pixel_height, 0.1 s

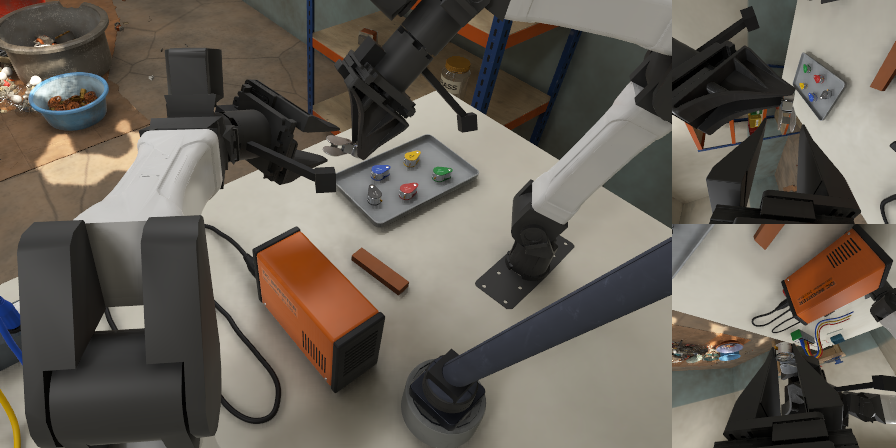R 50 431 558, -62 74 -25, 24 -13 -96, 23. L -1 415 541, 59 39 70, -31 92 -25, 44. Camera 649, 2 72 69, 100 -3 0

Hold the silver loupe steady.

R362146218500500500496 L328142234502501500500
